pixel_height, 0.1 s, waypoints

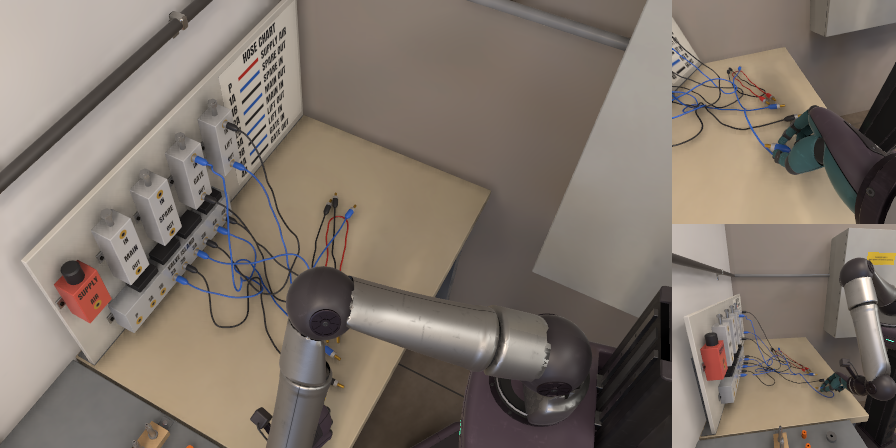R -81 1245 495, -38 72 58, 83 -1 55, 1, tips 17 35 124, 16 60 125, 6 44 66, -10 42 59, -22 40 53. Base. Camera 1280, 0 80 59, 100 0 0

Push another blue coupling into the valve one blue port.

R294403036500500500499t500504499i500495499m500500500r500500499l500500500 B500500500
